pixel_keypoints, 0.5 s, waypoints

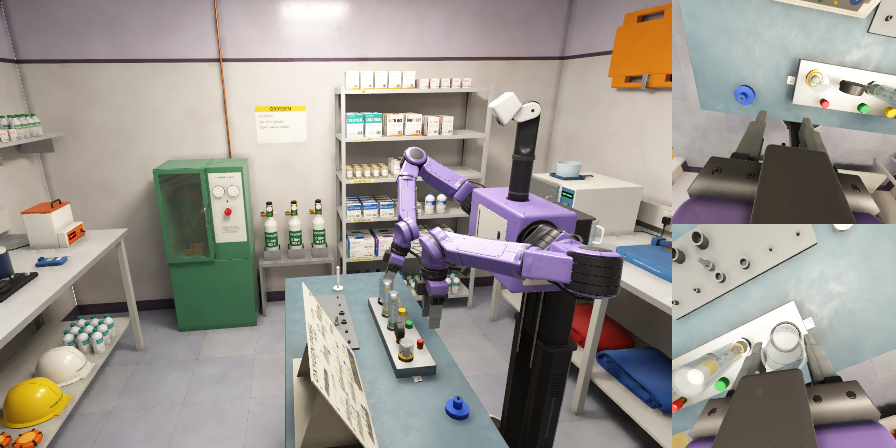R 190 212 1469, -28 90 34, 14 -31 94, 55. L 254 251 1063, 1 95 32, -9 -32 94, 48. Base. Camera 792, -1 -95 -32

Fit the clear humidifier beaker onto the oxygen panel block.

R561547502550594506550582499 L596578500
